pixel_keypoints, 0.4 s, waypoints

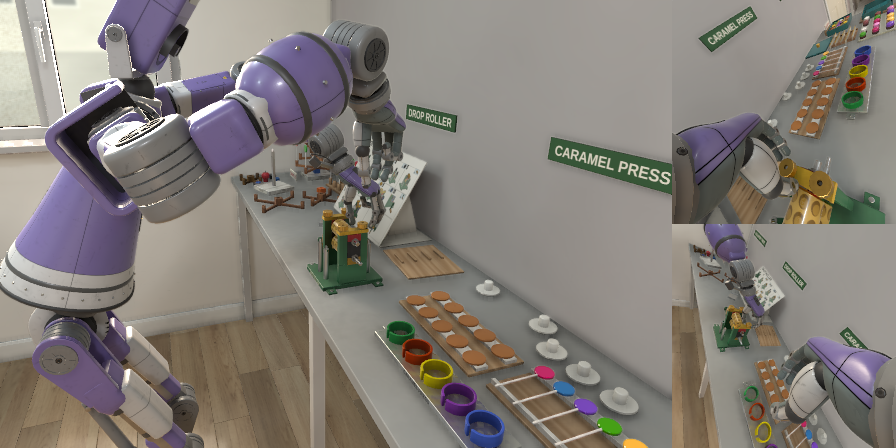R 61 -79 782, -1 94 35, 50 -30 82, 35, tips 15 22 124, 23 71 125, 6 72 125, -10 40 66. L 67 -8 1210, -1 94 35, -94 -13 33, 34, tips 15 -22 125, 23 -71 125, 6 -71 125, -10 -40 66. Base. Camera 592, 1 -94 -35

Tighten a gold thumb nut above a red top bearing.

R539316500530433502542422497t500500500i500500500m500501500r500500500 L526428501517494500534498502t500500500i500500500m500499500r500500500 B500500500
